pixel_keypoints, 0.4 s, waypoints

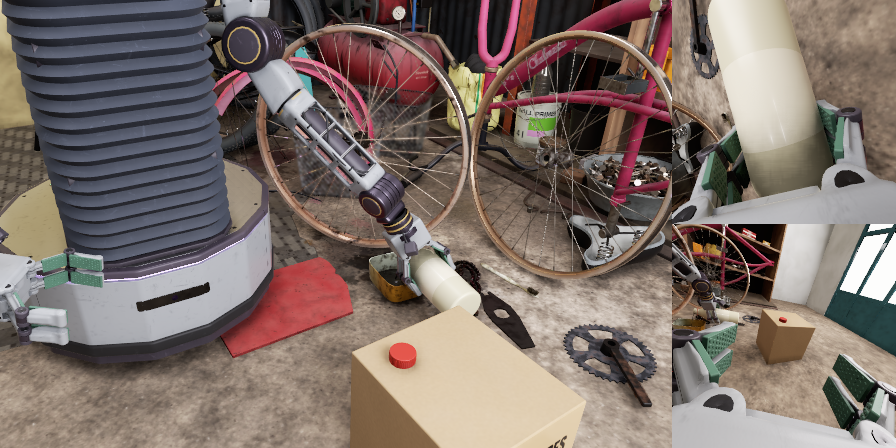R -345 102 742, 98 15 9, 0 49 -87, 112. L 213 115 1215, 51 76 41, -80 59 -9, 82. Camera 803, 0 -87 -49

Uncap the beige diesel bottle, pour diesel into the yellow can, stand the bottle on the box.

R162591500 L568514500578591500607556499
